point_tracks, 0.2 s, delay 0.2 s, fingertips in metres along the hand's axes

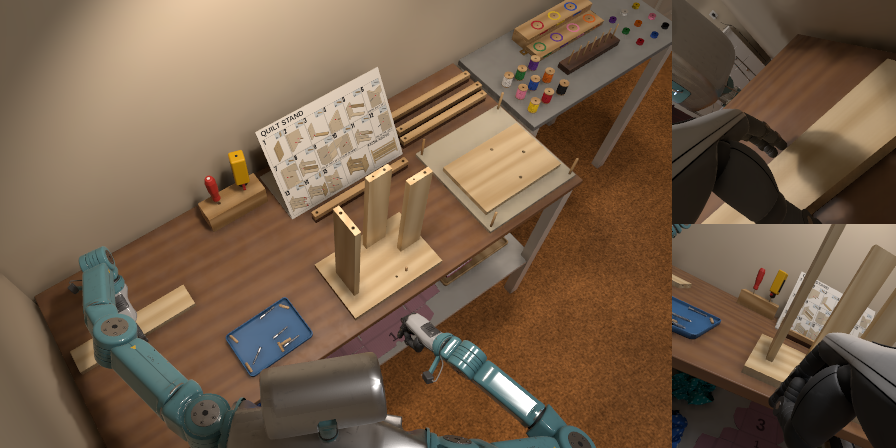R 168 286 1567, -39 34 86, -40 -90 17, 0, tips 21 44 80, 17 47 124, 6 43 75. L -552 278 1656, 1 51 86, -57 -70 43, 84, tips 15 2 125, 21 -96 126, 4 -97 125. Base. Camera 2397, -2 -51 -86
0: (424.6, 325.2, 1.464)
1: (402.2, 337.9, 1.566)
2: (398.9, 330.7, 1.569)
3 thumb: (0.021, 0.044, 0.080)
4 index: (0.017, 0.047, 0.124)
5 middle: (0.006, 0.043, 0.075)
10: (117.5, 308.2, 1.553)
11: (123.3, 311.1, 1.678)
12: (139.8, 340.6, 1.634)
13 thumb: (0.015, 0.002, 0.125)
14 index: (0.021, -0.096, 0.126)
15 middle: (0.004, -0.097, 0.125)
base: (0.000, 0.000, 0.000)

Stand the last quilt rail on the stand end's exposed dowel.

3 thumb: (0.022, 0.045, 0.081)
4 index: (0.017, 0.048, 0.125)
10: (118.1, 309.1, 1.557)
11: (123.9, 311.8, 1.682)
12: (140.3, 341.3, 1.638)
13 thumb: (0.015, 0.003, 0.124)
14 index: (0.021, -0.095, 0.126)
